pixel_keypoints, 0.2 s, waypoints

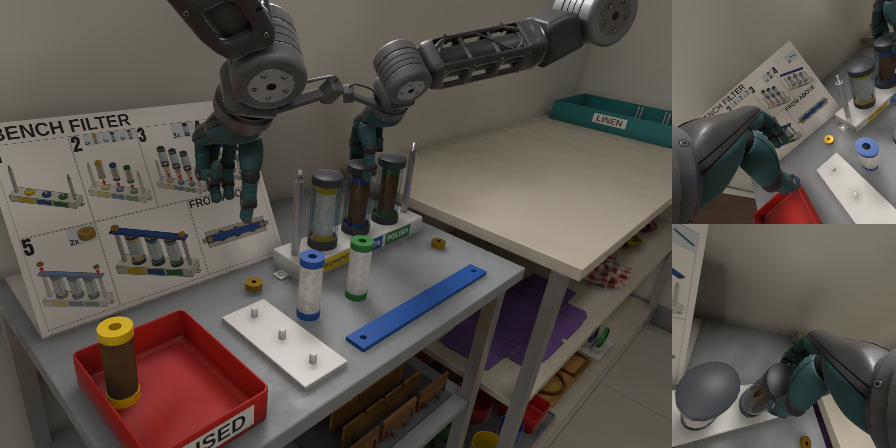R 50 -106 954, -8 89 45, -19 -46 87, 49, tips 16 13 125, 23 77 125, 6 76 125, -10 41 63. L -130 -30 652, -8 89 44, 57 41 -72, 54, tips 15 -13 125, 24 -81 126, 6 -81 126, -10 -40 66. Base. Camera 487, 9 -90 -44

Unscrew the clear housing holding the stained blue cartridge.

R532317499538417521511407478t501524496i499484498m500489498r500501496 L397325501411481498385448503t500500500i500500500m500500500r500500500 B500500500
